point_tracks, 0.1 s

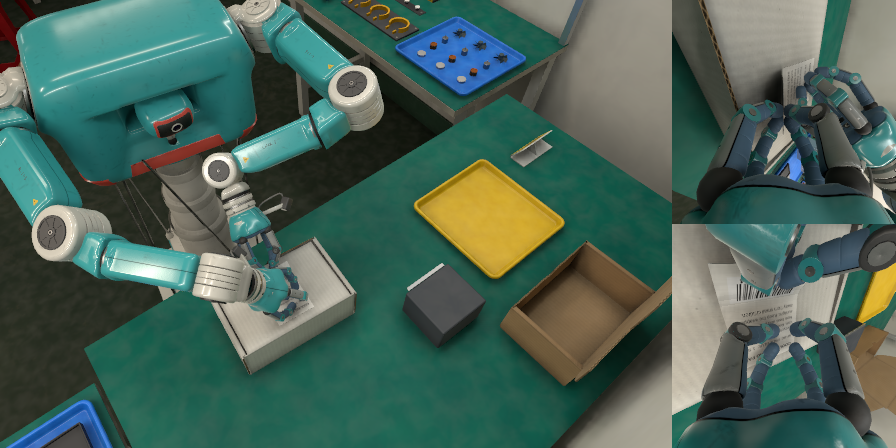R -84 139 928, 46 26 85, 88 -1 -47, 20, tips 0 -16 122, 18 0 123, 0 17 123, -17 0 122. L -133 91 953, 39 91 12, 84 -30 -45, 4, tips 0 9 122, 9 0 122, 0 -9 122, -9 0 122. Base. Camera 941, 0 -59 -81
0: (254.0, 286.1, 0.826)
1: (283.0, 294.7, 0.937)
2: (300.3, 296.0, 0.918)
3: (0.000, -0.016, 0.122)
4: (0.018, 0.000, 0.123)
5: (0.000, 0.017, 0.123)
6: (-0.017, 0.000, 0.122)
10: (242.8, 213.5, 0.939)
11: (272.6, 267.3, 0.948)
12: (263.3, 270.4, 0.959)
13: (0.000, 0.009, 0.122)
14: (0.009, 0.000, 0.122)
15: (0.000, -0.009, 0.122)
16: (-0.009, 0.000, 0.122)
base: (0.000, 0.000, 0.000)

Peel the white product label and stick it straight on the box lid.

0: (254.8, 289.2, 0.834)
1: (279.4, 297.0, 0.950)
2: (304.1, 299.1, 0.923)
3: (0.000, -0.033, 0.127)
5: (0.000, 0.018, 0.123)
6: (-0.027, 0.000, 0.126)
10: (246.7, 205.4, 0.944)
11: (269.9, 262.2, 0.948)
12: (259.8, 264.3, 0.962)
13: (0.000, 0.011, 0.122)
14: (0.011, 0.000, 0.121)
15: (0.000, -0.011, 0.121)
16: (-0.010, 0.000, 0.121)
